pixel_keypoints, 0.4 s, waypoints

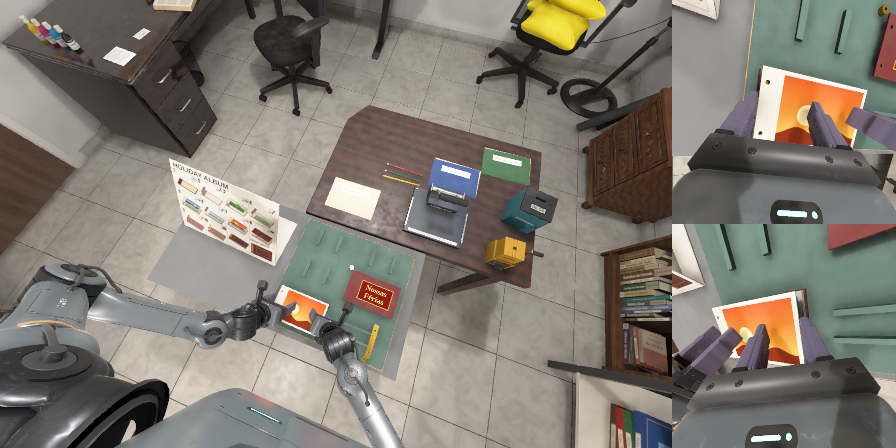R -56 312 859, -30 -3 95, 84 47 28, 44. L -183 268 875, 31 1 95, 91 27 -30, 71. Base. Camera 979, 0 -36 -93

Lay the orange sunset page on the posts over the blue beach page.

R492659509475632509489640506 L427631509458622509437608506 B500500500
